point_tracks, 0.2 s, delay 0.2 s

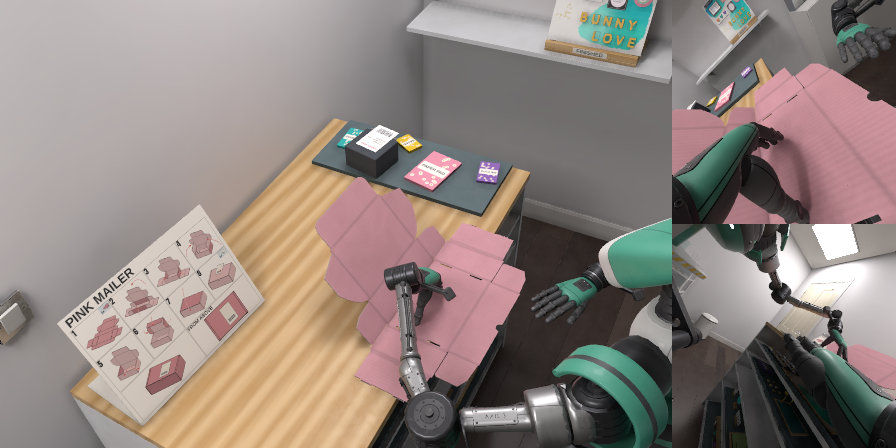R 550 255 1694, -48 83 29, -67 -14 -73, 29, tips 56 104 74, 27 143 97, 4 153 102, -18 145 98, -40 123 85. L 222 194 1646, 8 73 68, -50 62 -61, 96, tips 15 12 123, 21 -106 124, 4 -107 126, -13 -107 121, -28 -104 102. Base. Camera 2173, -8 -72 -69
0: (583.7, 286.6, 1.659)
1: (559.7, 325.4, 1.712)
2: (551.1, 324.9, 1.676)
3: (0.056, 0.104, 0.074)
4: (0.027, 0.143, 0.097)
5: (0.004, 0.153, 0.102)
6: (-0.018, 0.145, 0.098)
7: (-0.040, 0.123, 0.085)
10: (427.4, 269.3, 1.565)
11: (416.4, 320.0, 1.611)
12: (436.4, 287.0, 1.681)
13: (0.015, 0.012, 0.123)
14: (0.021, -0.106, 0.124)
15: (0.004, -0.107, 0.126)
16: (-0.013, -0.107, 0.121)
17: (-0.028, -0.104, 0.102)
base: (0.000, 0.000, 0.000)

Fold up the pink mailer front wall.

0: (561.7, 305.5, 1.657)
1: (536.1, 342.7, 1.710)
2: (526.4, 341.2, 1.675)
4: (0.027, 0.142, 0.097)
6: (-0.017, 0.145, 0.098)
10: (427.4, 276.7, 1.579)
11: (416.4, 326.6, 1.626)
12: (436.1, 293.5, 1.696)
14: (0.021, -0.105, 0.124)
16: (-0.013, -0.106, 0.122)
17: (-0.028, -0.105, 0.103)
base: (0.000, 0.000, 0.001)
